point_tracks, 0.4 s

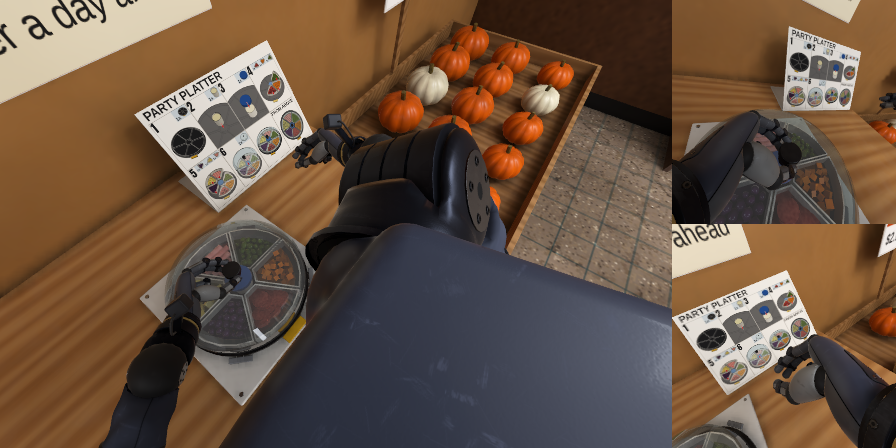R -85 -150 664, -77 37 53, -4 -85 52, 7, tips 15 36 124, 24 58 125, 6 58 125, -10 40 66, -21 39 59. L -228 102 596, 52 -20 83, 76 55 -34, 27, tips 14 -23 124, 24 -68 125, 5 -63 125, -10 -43 56, -22 -42 51. Base. Head -68 58. Camera 1530, 0 -52 -85
0: (338.5, 131.8, 0.601)
1: (299.0, 163.4, 0.657)
2: (299.2, 155.0, 0.672)
3: (0.015, 0.036, 0.124)
4: (0.024, 0.058, 0.125)
5: (0.006, 0.058, 0.125)
6: (-0.010, 0.040, 0.066)
7: (-0.021, 0.039, 0.059)
10: (170.3, 294.6, 0.496)
11: (234.4, 278.2, 0.588)
12: (220.3, 264.6, 0.604)
13: (0.014, -0.023, 0.124)
14: (0.024, -0.068, 0.125)
15: (0.005, -0.063, 0.125)
16: (-0.010, -0.043, 0.056)
17: (-0.022, -0.042, 0.051)
base: (0.000, 0.000, 0.000)
head: (-1.178, 1.018)

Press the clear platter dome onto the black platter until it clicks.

0: (338.5, 131.9, 0.601)
1: (299.0, 163.4, 0.657)
2: (299.2, 155.1, 0.671)
6: (-0.010, 0.040, 0.065)
7: (-0.021, 0.039, 0.060)
10: (174.6, 297.3, 0.508)
11: (234.6, 278.7, 0.602)
12: (225.0, 269.4, 0.613)
13: (0.020, -0.059, 0.110)
14: (0.022, -0.048, 0.118)
15: (0.005, -0.048, 0.118)
17: (-0.021, -0.042, 0.051)
head: (-1.177, 1.018)
